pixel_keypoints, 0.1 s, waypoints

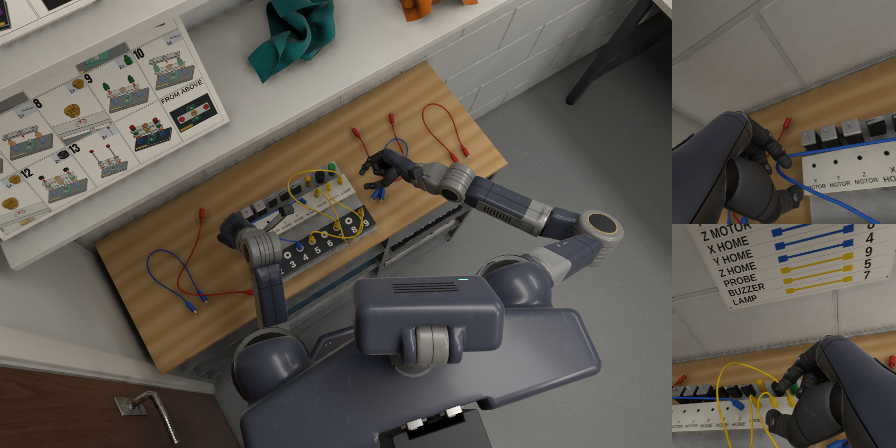R 74 -113 1342, -74 40 55, -27 -91 30, 11, tips 15 28 124, 15 66 126, 6 43 74, -10 41 66, -21 39 60. L -220 26 1350, 5 26 96, 77 61 -20, 10, tips 15 -28 124, 16 -63 125, 6 -43 74, -10 -41 66, -22 -39 60. Base. Camera 1444, 1 -32 -95

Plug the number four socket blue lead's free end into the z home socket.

R568396500530437501527424499t500500500i500499499m500500500r500500500l500500500 L393501502406533499393523498t500499500i497496500m500500500r500500500l500500500 B500500500
